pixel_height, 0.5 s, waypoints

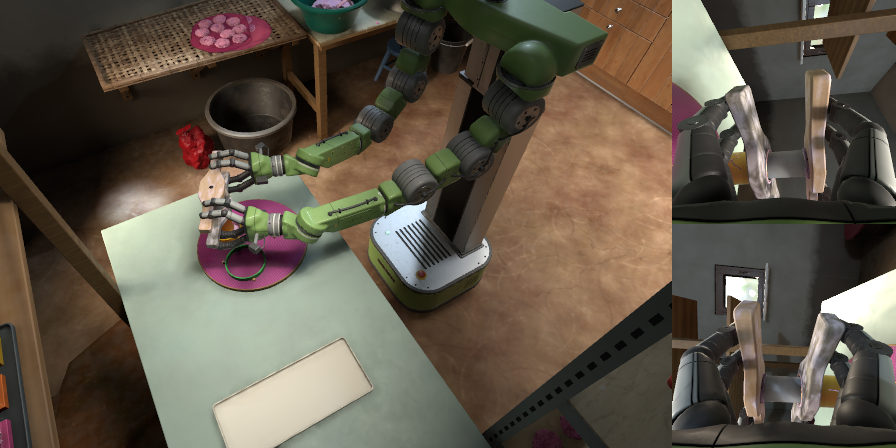R -328 903 849, -99 1 -16, -1 99 11, 92, tips 19 -49 148, 18 58 147, -18 54 148, -18 -53 147. L -318 904 672, -100 1 2, -1 -99 12, 93, tips 18 48 148, 18 -60 148, -18 -55 149, -18 53 148. Base. Camera 1071, 0 80 60, 100 0 0

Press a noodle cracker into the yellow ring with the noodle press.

R219173153486501499486t501509500i499486501m499478500r499516500 L212231152514499501485t500491500i499512501m499520500r499485500 B501500500
